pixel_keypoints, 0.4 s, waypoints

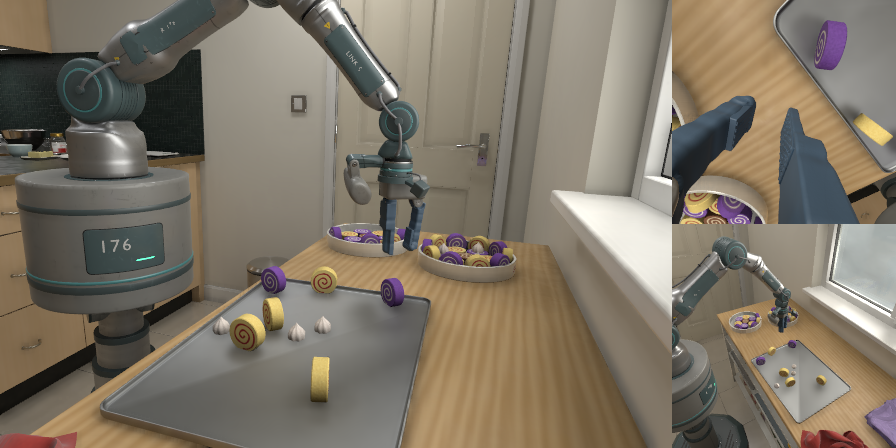R 112 47 880, -3 97 24, -96 3 -27, 31. Base. Camera 335, 3 -97 -23

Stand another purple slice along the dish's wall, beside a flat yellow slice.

R554465388561559397538565384 B500500500
